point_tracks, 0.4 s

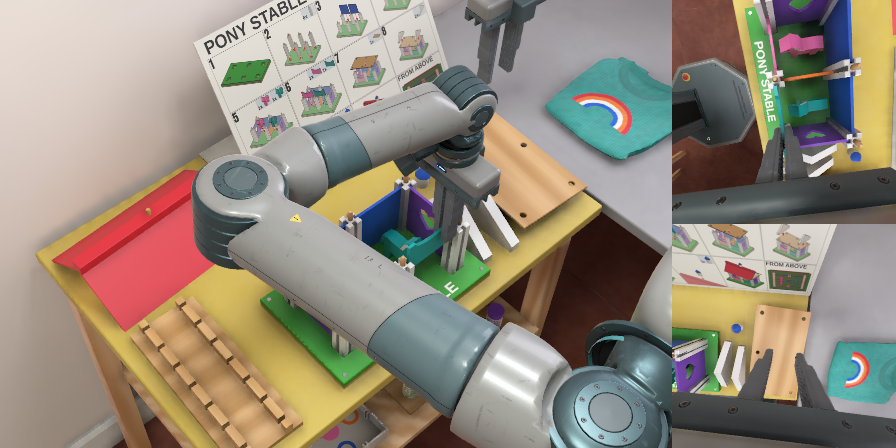R 259 -253 1485, 1 63 78, 79 -47 38, 37. L 162 8 1352, 1 63 78, -66 -58 48, 4. Base. Camera 1908, 0 -63 -78
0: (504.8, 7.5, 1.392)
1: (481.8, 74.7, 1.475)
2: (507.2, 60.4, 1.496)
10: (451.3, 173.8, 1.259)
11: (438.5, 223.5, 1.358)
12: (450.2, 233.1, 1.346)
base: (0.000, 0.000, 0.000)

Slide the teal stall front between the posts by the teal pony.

0: (504.5, 7.6, 1.392)
1: (481.4, 74.8, 1.475)
2: (507.1, 60.4, 1.497)
10: (445.4, 212.6, 1.322)
11: (434.5, 257.7, 1.421)
12: (443.8, 265.6, 1.411)
